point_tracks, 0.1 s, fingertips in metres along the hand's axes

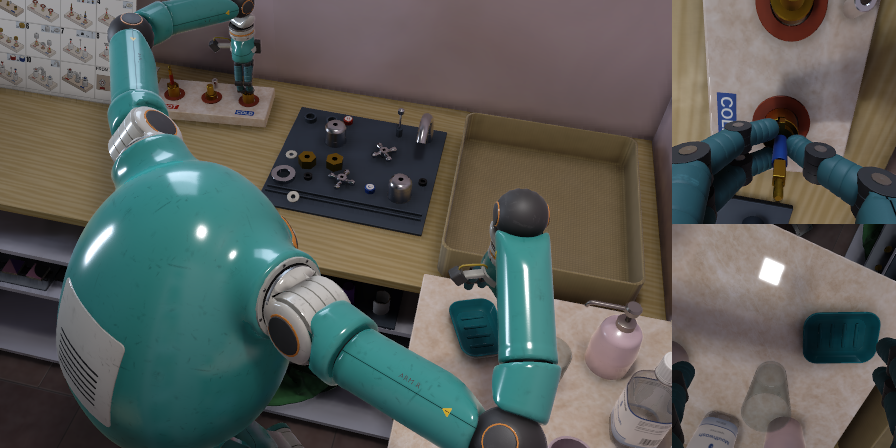R 244 148 1146, -2 68 73, -19 -72 67, 126, tips 0 -75 146, 12 74 147, -12 74 147. L -225 -352 1849, 0 69 73, 9 -72 69, 4, tips 0 9 143, 12 -12 146, -12 -11 146. Base. Camera 1187, 1 -68 -73
0: (504.1, 268.2, 1.058)
1: (506.1, 355.7, 1.097)
2: (475.0, 280.9, 1.195)
3 thumb: (0.000, -0.075, 0.146)
4 index: (0.012, 0.074, 0.147)
5 middle: (-0.012, 0.074, 0.147)
10: (242.4, 43.6, 1.762)
11: (247.5, 81.8, 1.857)
12: (245.9, 87.3, 1.841)
13 thumb: (0.000, 0.009, 0.143)
14 index: (0.012, -0.012, 0.146)
15 middle: (-0.012, -0.011, 0.146)
base: (0.000, 0.000, 0.000)

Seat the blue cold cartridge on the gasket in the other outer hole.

0: (504.1, 268.0, 1.058)
1: (506.0, 355.4, 1.097)
2: (475.0, 280.7, 1.195)
10: (242.4, 43.9, 1.763)
11: (247.8, 80.5, 1.863)
12: (245.5, 88.9, 1.838)
13 thumb: (0.000, 0.018, 0.146)
14 index: (0.012, -0.016, 0.147)
15 middle: (-0.012, -0.017, 0.147)
